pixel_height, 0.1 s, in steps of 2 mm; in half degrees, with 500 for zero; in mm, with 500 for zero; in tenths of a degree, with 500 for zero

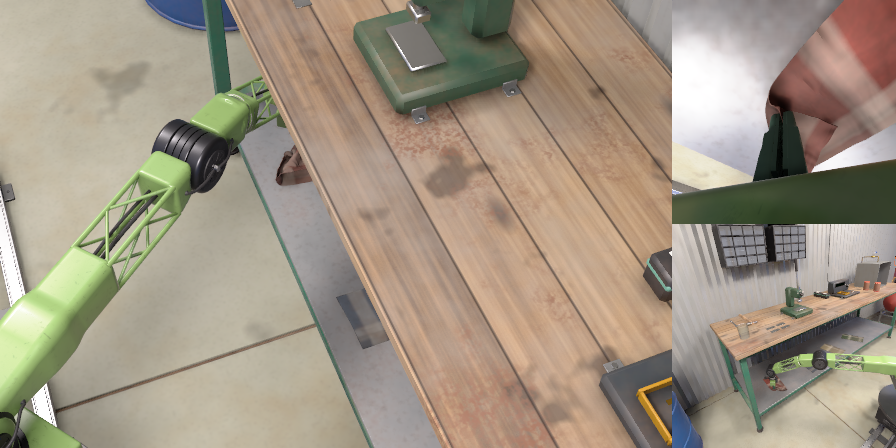R -89 1929 1695, 0 100 0, 96 0 -27, 2. Base. Camera 2168, 0 80 60, 100 0 0

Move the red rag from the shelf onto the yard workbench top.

R300145122500500500498 B500500500
